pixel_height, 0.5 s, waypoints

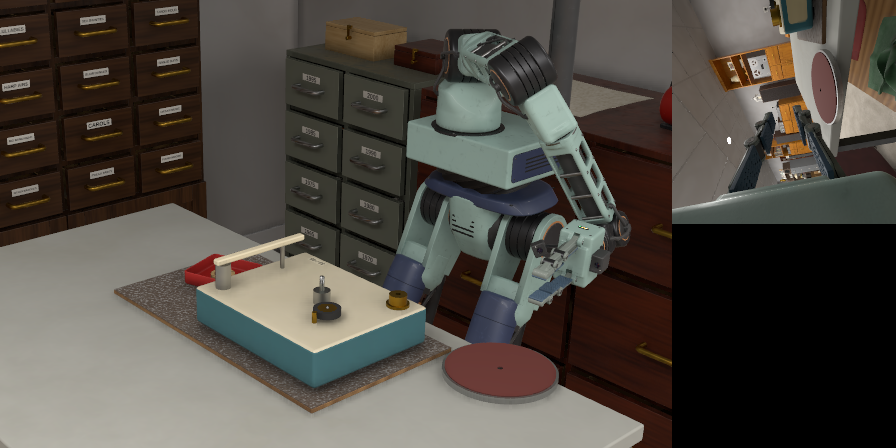R 347 718 1611, -56 2 -83, -5 100 5, 34. Base. Camera 828, 1 36 93, 100 -2 0

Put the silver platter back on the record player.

R536341008492506496500 B500500500
